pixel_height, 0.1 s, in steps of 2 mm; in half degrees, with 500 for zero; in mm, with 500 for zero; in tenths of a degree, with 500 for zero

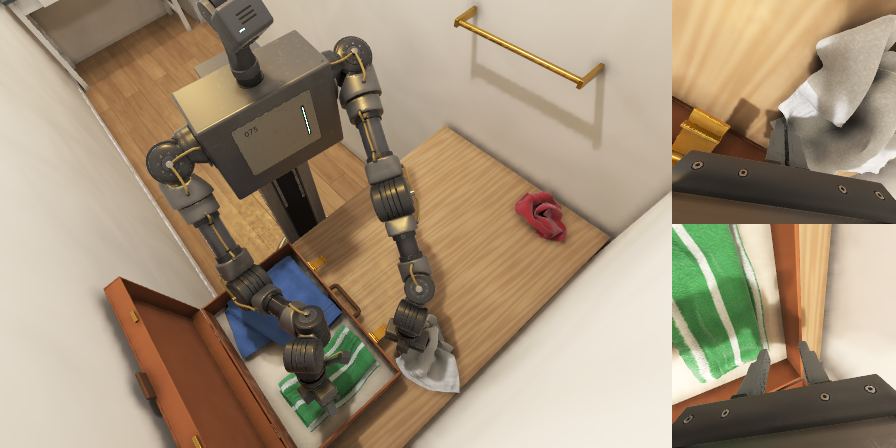R -166 1007 44, 10 90 -43, 67 -38 -64, 40. L 43 1133 198, -8 98 -19, 92 0 -39, 2. Base. Camera 1927, -12 87 48, 99 14 0

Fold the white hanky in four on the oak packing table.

R326404460500500500500 L403347396500500500498 B500500500
